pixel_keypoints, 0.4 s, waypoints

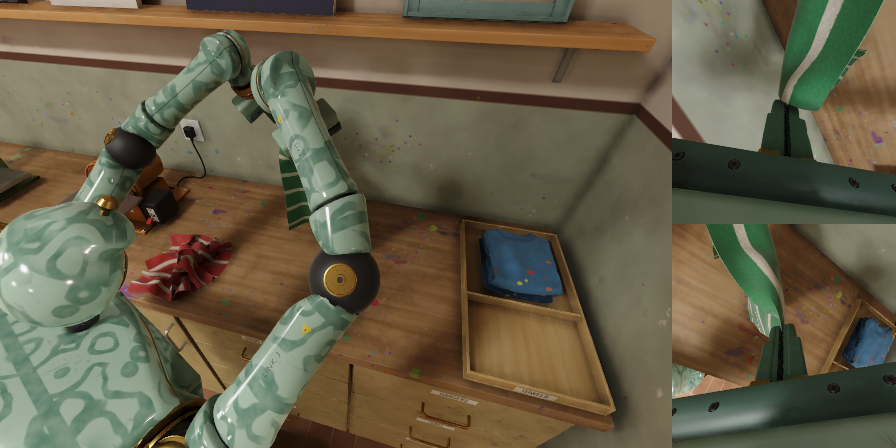R -30 -134 643, 22 32 92, 81 -58 1, 2. L -138 -256 782, 35 32 88, -75 66 6, 2. Base. Camera 738, -1 -73 -68

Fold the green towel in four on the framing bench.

R436344462455406467463401466 L412287493436344495441339495 B500500500
